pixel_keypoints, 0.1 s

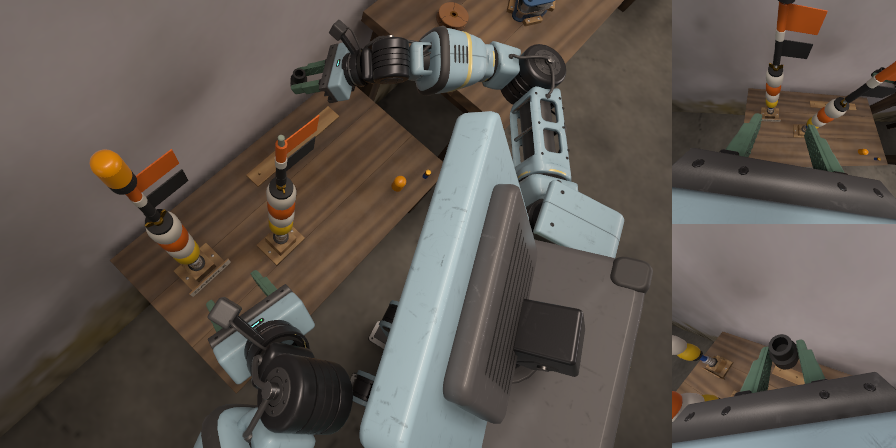R -77 -308 860, -87 -1 50, 20 -92 33, 35. L -137 98 555, -51 -33 79, 79 -54 29, 60. Base. Camera 1698, 13 -31 -94

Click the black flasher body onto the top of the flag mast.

R504241441450274445454248441 L434676500 B500500500
